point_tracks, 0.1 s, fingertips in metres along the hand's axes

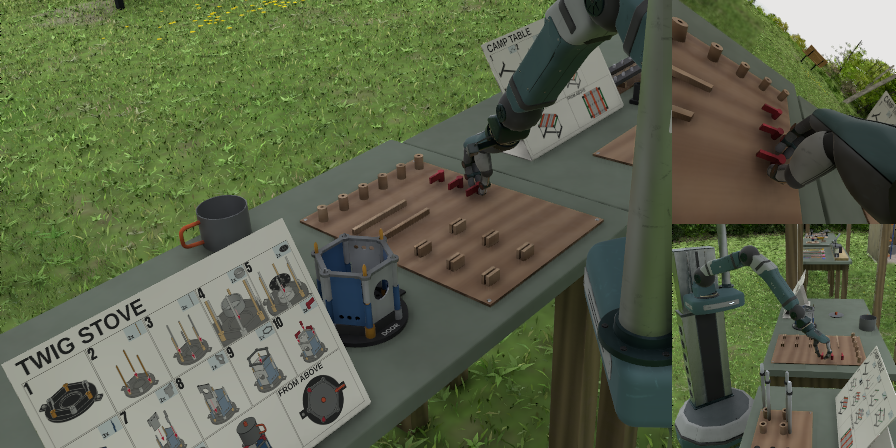R 279 -77 1556, 7 83 55, -31 -50 81, 20, tips 16 30 124, 21 64 125, 4 65 125. Base. Camera 737, -10 -87 -49
0: (479.0, 128.5, 1.490)
1: (482.1, 188.3, 1.540)
2: (472.7, 178.9, 1.572)
3 thumb: (0.016, 0.030, 0.124)
4 index: (0.021, 0.064, 0.125)
5 middle: (0.004, 0.065, 0.125)
base: (0.000, 0.000, 0.000)

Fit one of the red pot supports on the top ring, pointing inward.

0: (478.9, 128.5, 1.490)
1: (481.3, 187.5, 1.542)
2: (473.5, 179.6, 1.569)
3 thumb: (0.016, 0.034, 0.124)
4 index: (0.021, 0.061, 0.125)
5 middle: (0.004, 0.061, 0.125)
